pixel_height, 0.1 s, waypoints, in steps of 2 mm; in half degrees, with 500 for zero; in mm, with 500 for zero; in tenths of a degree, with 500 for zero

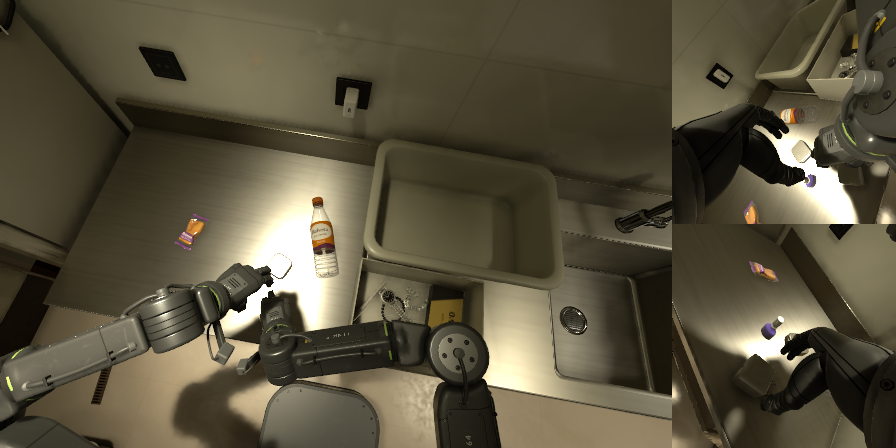R -109 795 86, 0 100 0, -31 0 95, 63, tips 12 2 104, 20 77 105, 5 77 106, -8 34 55, -18 32 50. L -131 644 113, 0 100 0, -64 0 -77, 51, tips 12 -7 105, 20 -71 105, 5 -71 105, -8 -34 55, -18 -33 50. Base. Camera 1666, 4 92 38, 100 -5 0

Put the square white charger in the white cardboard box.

R271317427500500500501t500500500i500500500m501500500r500500500l501500501 L254293511500501500501t500500500i500500500m500500500r500500499l500500500
